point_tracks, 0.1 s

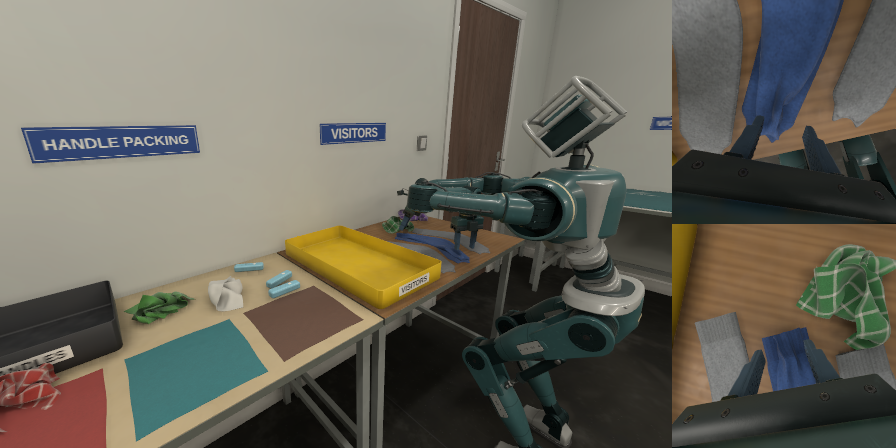R 318 9 1430, -31 84 44, 45 -28 85, 55. L 510 87 1202, 3 95 31, 98 -9 16, 55. Base. Camera 1287, -2 -95 -30
0: (413.2, 202.7, 1.378)
1: (400.2, 227.1, 1.398)
2: (404.3, 222.6, 1.462)
10: (466.5, 216.0, 1.165)
11: (472.0, 244.0, 1.208)
12: (454.8, 245.9, 1.196)
base: (0.000, 0.000, 0.000)

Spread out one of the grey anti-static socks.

0: (414.7, 199.8, 1.375)
1: (401.9, 224.1, 1.398)
2: (405.6, 220.1, 1.457)
10: (468.0, 213.1, 1.163)
11: (472.7, 241.4, 1.205)
12: (456.9, 243.0, 1.194)
